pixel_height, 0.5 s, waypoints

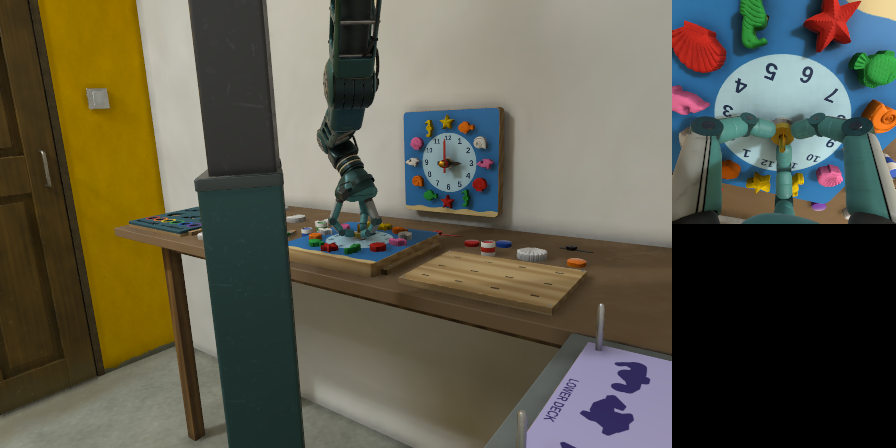R 37 289 1117, 1 100 0, -65 0 76, 20, tips 0 -19 135, 15 9 135, -15 9 136. Base. Camera 325, -1 22 97, 100 6 0

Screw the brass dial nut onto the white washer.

R358236035500624501486t500506497i492493494m508492494 B500500500
